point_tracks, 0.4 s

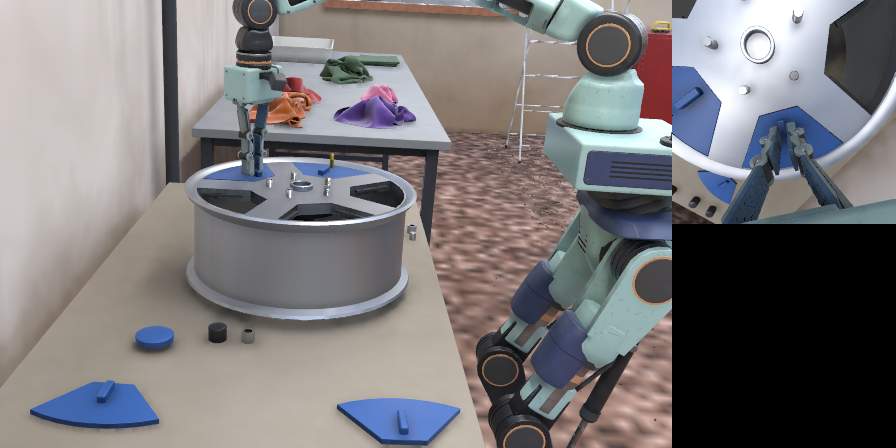R -158 -114 1416, -5 94 33, -60 24 -76, 11. Base. Camera 567, 5 -94 -33
0: (252.2, 99.0, 1.376)
1: (256.8, 161.0, 1.428)
2: (245.6, 163.8, 1.404)
base: (0.000, 0.000, 0.000)

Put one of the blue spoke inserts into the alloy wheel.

0: (251.9, 110.5, 1.383)
1: (254.7, 172.4, 1.431)
2: (247.5, 174.4, 1.415)
